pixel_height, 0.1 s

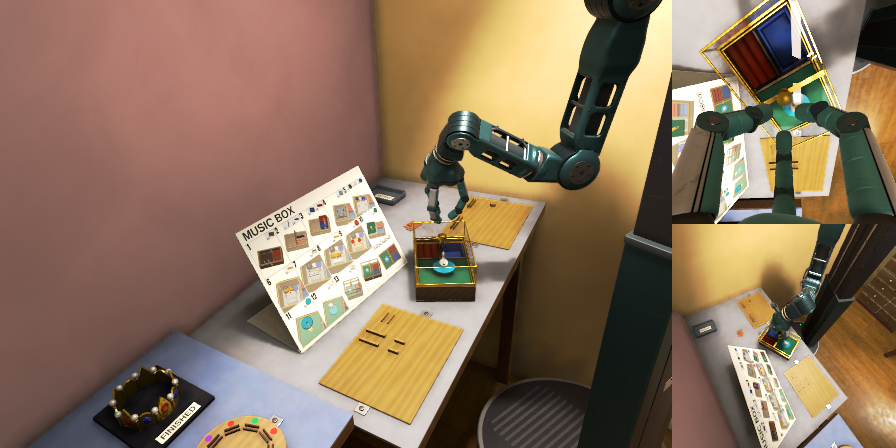R 204 553 1004, 1 100 2, 39 1 -92, 27, tips 0 -22 152, 19 11 152, -19 11 152. Base. Camera 734, -5 48 87, 99 10 0

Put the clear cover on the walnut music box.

done
